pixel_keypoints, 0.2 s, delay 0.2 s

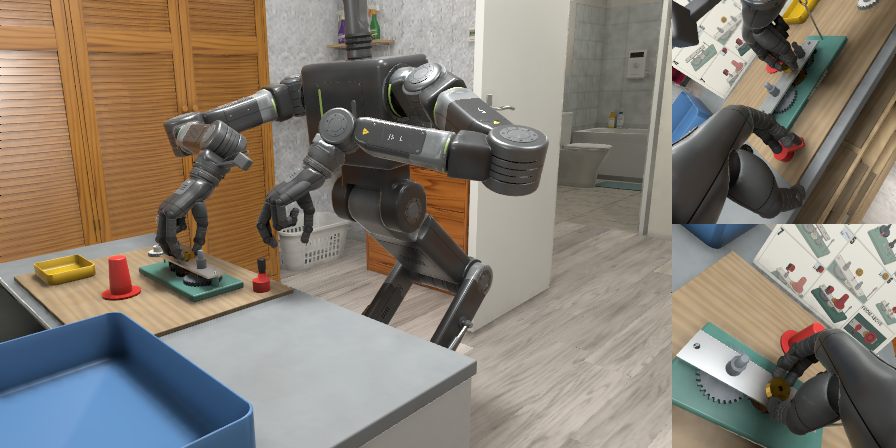R -285 51 1042, 3 97 24, -75 18 -64, 20, tips 15 30 124, 24 65 125, 5 64 125, -9 40 58, -21 41 53. L -89 26 1026, 3 97 24, 97 -9 24, 44, tips 15 -17 124, 24 -76 125, 6 -77 125, -10 -40 66, -22 -39 59. Base. Camera 361, -3 -97 -24

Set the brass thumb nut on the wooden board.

R345444499356534497347539502t500517495i498490497m500492497r499502498l500501497 L449425500471517501434522499t500500500i500500500r500499500l501499499 B500500500
